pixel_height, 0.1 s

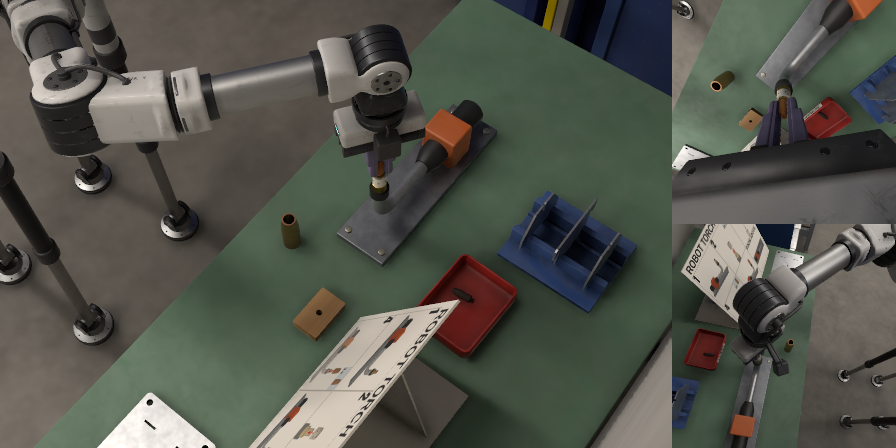R 23 1082 708, 1 100 0, 96 -1 27, 10. Camera 1265, -3 87 49, 100 3 0

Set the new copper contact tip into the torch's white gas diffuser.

R379166179501556500490
